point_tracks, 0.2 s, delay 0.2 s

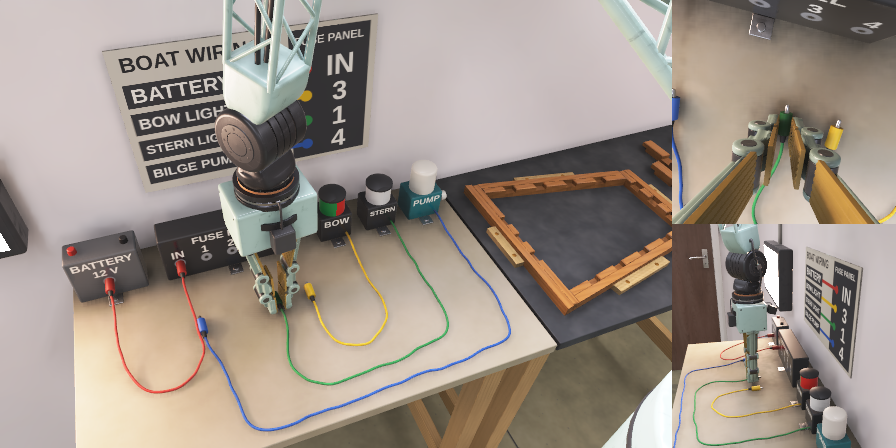R -99 122 887, -2 71 70, 90 -30 33, 13. Camera 735, 2 -71 -70
0: (271.8, 246.8, 0.803)
1: (267.2, 298.6, 0.882)
2: (285.5, 291.9, 0.892)

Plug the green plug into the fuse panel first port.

0: (251.8, 228.4, 0.794)
1: (252.6, 280.9, 0.875)
2: (264.2, 277.2, 0.881)
